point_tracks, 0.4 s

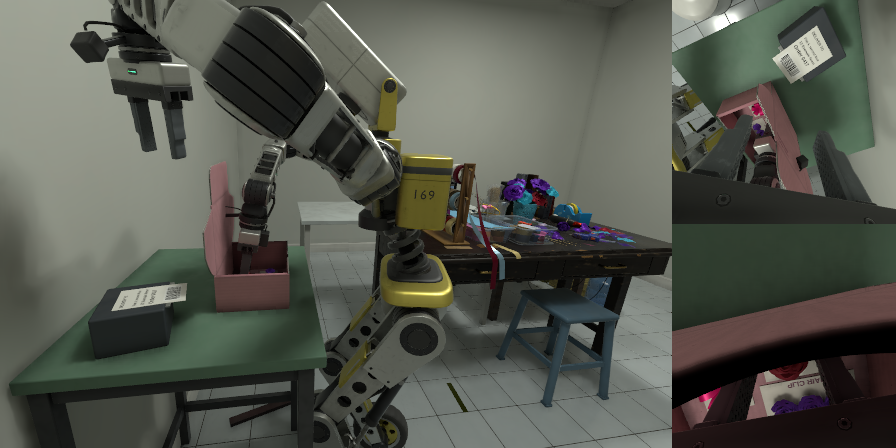R -236 122 792, -21 95 23, -17 -26 95, 52. L -274 -122 483, -7 89 45, -90 -26 36, 58. Base. Camera 1169, 4 -96 -26
0: (251.0, 226.0, 0.765)
1: (242.6, 275.8, 0.758)
2: (245.7, 264.4, 0.827)
10: (146.2, 60.4, 0.429)
11: (145.5, 142.0, 0.497)
12: (179.4, 150.2, 0.469)
base: (0.000, 0.000, 0.000)

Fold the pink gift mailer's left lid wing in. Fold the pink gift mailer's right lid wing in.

0: (255.1, 195.5, 0.771)
1: (245.9, 244.5, 0.760)
2: (252.1, 236.9, 0.831)
10: (146.4, 60.2, 0.429)
11: (145.7, 141.9, 0.497)
12: (179.6, 150.0, 0.469)
